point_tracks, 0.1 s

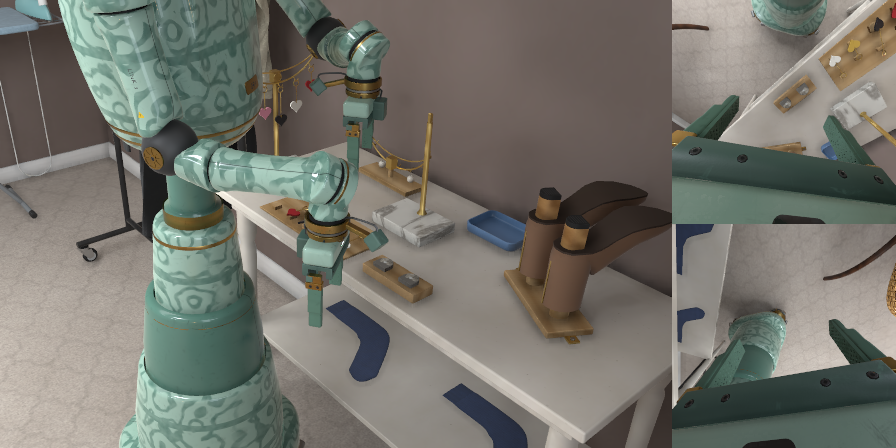R -16 119 1163, -2 87 49, -26 47 -85, 110. L 47 -137 1394, -2 87 49, 26 -47 85, 110. Base. Camera 881, 2 -87 -49
0: (326.2, 232.3, 1.104)
1: (335.3, 275.2, 1.218)
2: (313.7, 319.9, 1.108)
10: (361.6, 92.9, 1.335)
11: (366.7, 140.1, 1.449)
12: (351.5, 165.8, 1.338)
base: (0.000, 0.000, 0.000)

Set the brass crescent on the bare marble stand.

0: (325.7, 245.3, 1.116)
1: (334.9, 286.7, 1.229)
2: (313.5, 332.0, 1.119)
10: (361.9, 93.1, 1.335)
11: (366.8, 140.2, 1.448)
12: (351.6, 166.0, 1.338)
